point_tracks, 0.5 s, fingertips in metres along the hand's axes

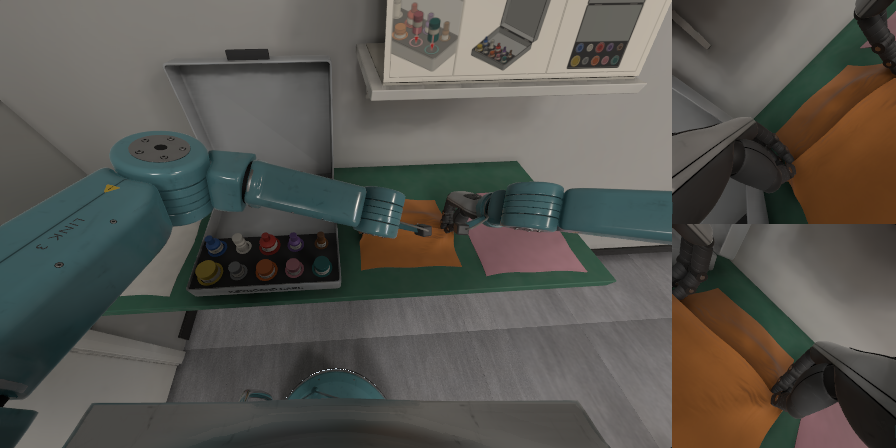R 276 5 559, 0 59 81, -4 -81 59, 0, tips 14 39 124, 20 50 126, 4 52 123. L 75 12 556, 0 59 81, 4 81 -59, 0, tips 17 -45 121, 21 -59 124, 4 -50 125. Base. Camera 489, 0 -59 -81
0: (468.9, 191.5, 0.462)
1: (447.0, 228.5, 0.553)
2: (444.4, 222.0, 0.565)
3 thumb: (0.014, 0.039, 0.124)
4 index: (0.020, 0.050, 0.126)
5 middle: (0.004, 0.052, 0.123)
10: (371.6, 194.7, 0.459)
11: (365.5, 231.4, 0.550)
12: (364.6, 224.7, 0.562)
13 thumb: (0.017, -0.045, 0.121)
14 index: (0.021, -0.059, 0.124)
15 middle: (0.004, -0.050, 0.125)
base: (0.000, 0.000, 0.000)

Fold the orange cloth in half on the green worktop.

0: (473.4, 184.5, 0.447)
1: (450.2, 223.7, 0.538)
2: (447.4, 217.1, 0.550)
3 thumb: (0.017, 0.058, 0.116)
4 index: (0.019, 0.033, 0.118)
5 middle: (0.004, 0.050, 0.122)
10: (372.7, 187.4, 0.443)
11: (366.3, 226.4, 0.534)
12: (365.3, 219.7, 0.546)
13 thumb: (0.017, -0.057, 0.116)
14 index: (0.021, -0.049, 0.120)
15 middle: (0.005, -0.044, 0.122)
